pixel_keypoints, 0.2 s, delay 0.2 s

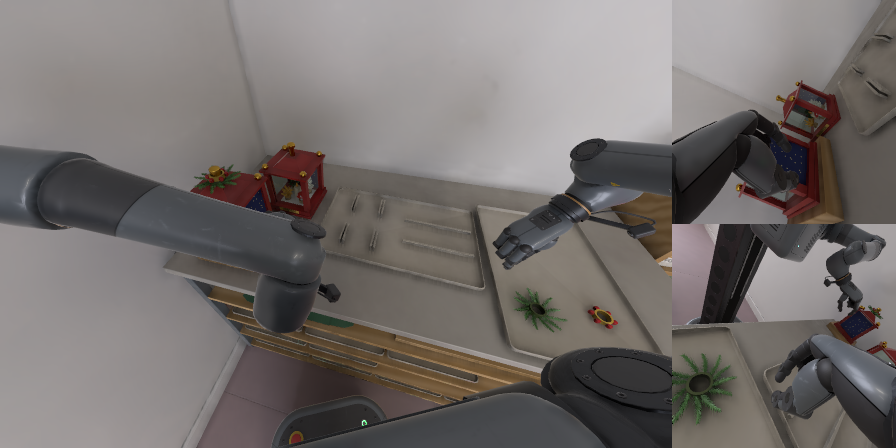R 403 86 518, -2 69 73, -96 19 -21, 4, tips 17 30 123, 24 57 123, 6 44 74, -13 40 67. L -133 33 488, -47 21 86, -7 96 -27, 17, tips 17 -23 124, 25 -69 125, 6 -44 75, -13 -40 67. Base. Camera 521, 0 -69 -72

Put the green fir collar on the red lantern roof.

R726527457690575465682584452t500501501i501505501m500500501r500500500 L455506500437531501440511498t500500499i500500500m500500500r500501500
